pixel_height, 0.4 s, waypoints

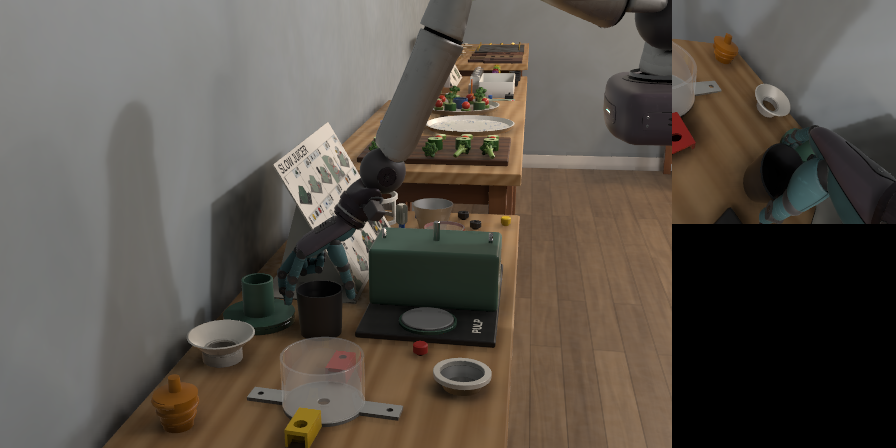R -44 530 1271, 0 100 0, -100 0 -9, 93, tips 15 -7 124, 24 101 125, 6 101 125, -10 41 66, -21 39 60. Base. Camera 603, -1 30 95, 100 3 0

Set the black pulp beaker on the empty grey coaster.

R319293073500500500489t500506500i500493500m500493500r500500500l500500500 B500500500
